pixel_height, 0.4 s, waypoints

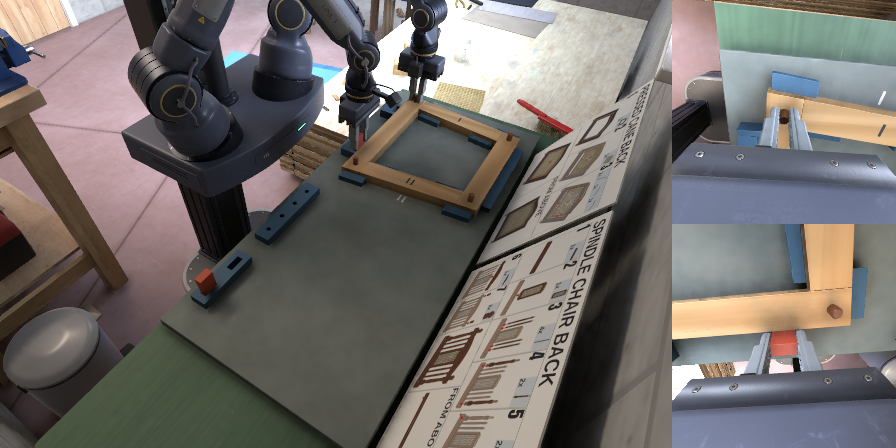R 53 653 874, 0 100 0, -55 0 -84, 30. L 220 657 1074, 0 100 0, 84 0 -55, 12. Base. Camera 719, 0 74 67, 100 0 0

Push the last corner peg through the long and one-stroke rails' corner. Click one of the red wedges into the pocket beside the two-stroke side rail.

R357138067500500500512 L415096062500500500516 B500500500
